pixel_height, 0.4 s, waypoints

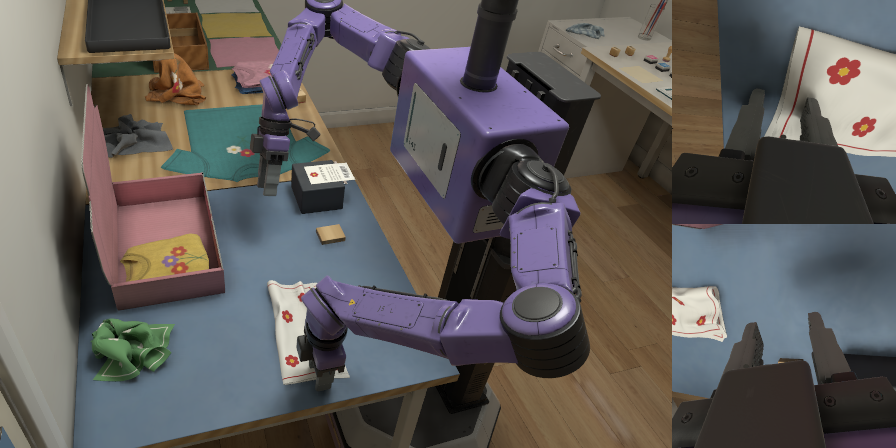R -99 758 1016, -9 94 -34, -33 29 90, 46. L 35 882 617, -2 100 8, -28 -8 95, 38. Base. Camera 896, 5 64 76, 100 -7 0

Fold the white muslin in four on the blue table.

R266186138500500500500 L319373012501500500494
